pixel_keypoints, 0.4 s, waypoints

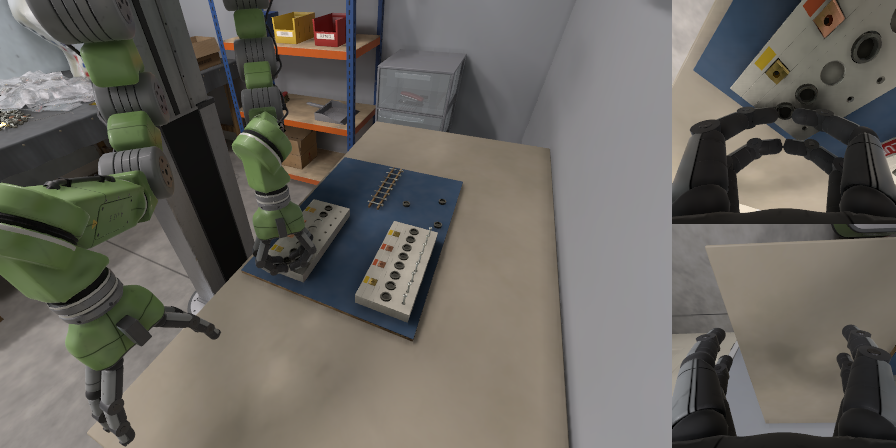R -235 205 424, 19 79 58, 45 -60 67, 126, tips 18 -74 147, 18 74 147, -18 74 147, -18 -74 147. L -98 89 635, 9 85 52, 94 -24 23, 13, tips 18 15 130, 18 -14 131, -18 -9 128, -18 8 128. Base. Camera 516, -3 -75 -66

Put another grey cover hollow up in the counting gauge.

R277641500 L441488500461559501443567499t500502500i500498500m500498501r500501500 B500500500
